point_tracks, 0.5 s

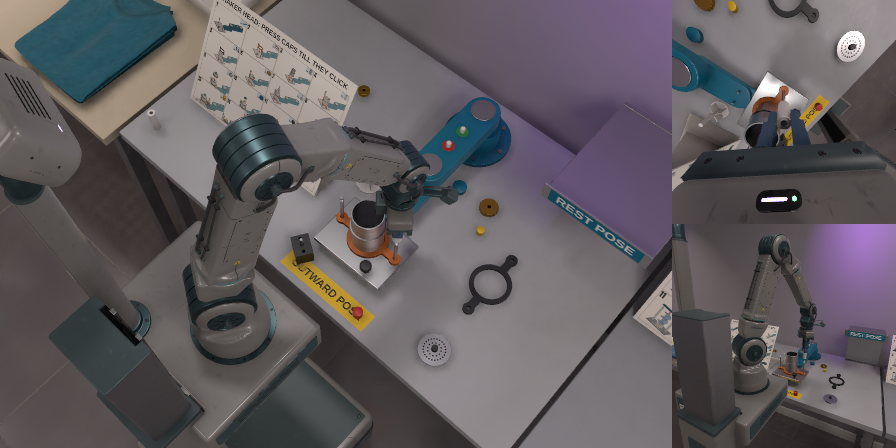R 120 6 1511, 3 46 89, -5 89 -46, 18. Base. Camera 1555, -3 -46 -89
0: (399.8, 195.6, 1.404)
1: (396.9, 217.2, 1.519)
2: (396.7, 234.7, 1.502)
base: (0.000, 0.000, 0.000)

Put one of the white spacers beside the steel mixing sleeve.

0: (399.2, 197.4, 1.412)
1: (396.3, 222.8, 1.524)
2: (396.2, 231.9, 1.514)
